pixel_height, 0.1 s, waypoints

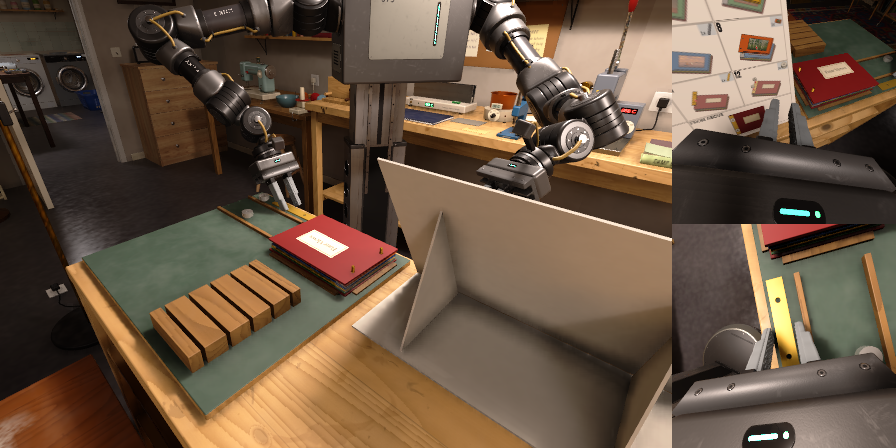R -113 385 801, 40 84 -38, -69 0 -73, 31. L 226 278 542, -80 48 -35, -32 15 94, 15. Base. Camera 413, 0 48 88, 100 0 0

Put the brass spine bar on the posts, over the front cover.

R289203028501501499479 L468212135 B500500500
